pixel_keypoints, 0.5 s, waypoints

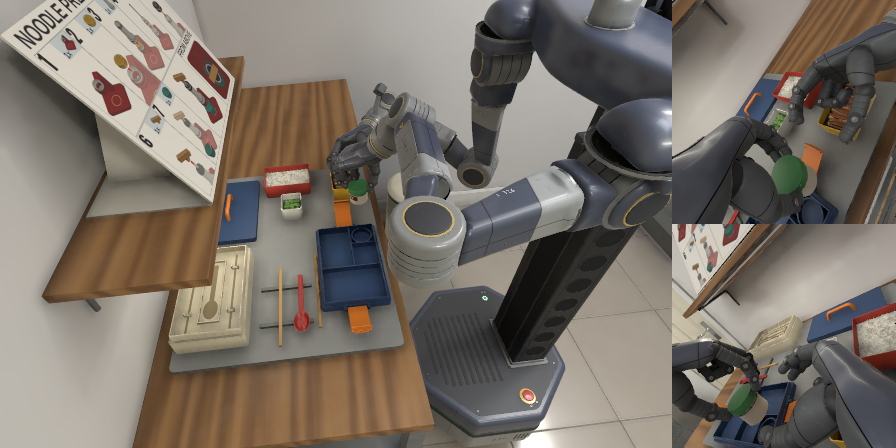R 44 -138 967, 10 87 -49, -99 10 -3, 64, tips 15 7 125, 24 86 125, 7 86 125, -10 40 66, -21 39 60. L 51 -90 903, 6 70 71, 89 28 -35, 39, tips 15 -20 124, 23 -74 125, 7 -74 125, -10 -43 56, -22 -42 51. Base. Camera 1534, -5 -70 -72

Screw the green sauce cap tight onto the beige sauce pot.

R511360501535413501499418500t500500500i500499500m500499500r500500499l500501500 L520373500530435517513443483t501481496i500508499m500510497r500501500l501500500 B500500500
